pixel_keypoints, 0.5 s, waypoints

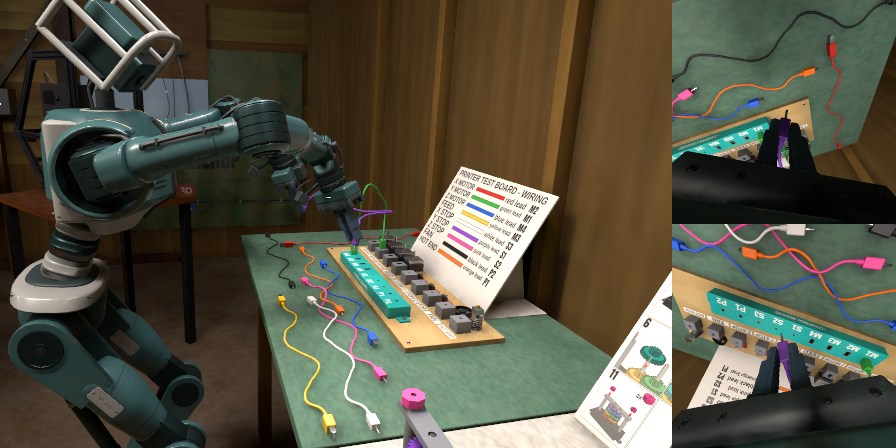R 41 26 1186, 38 90 22, -65 9 76, 13. L -94 -50 1390, 32 84 43, 22 -51 83, 13. Base. Camera 467, 3 -97 -25

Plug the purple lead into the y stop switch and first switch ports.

R533477470567533487563530482 L462426452492475444494478450 B500500500
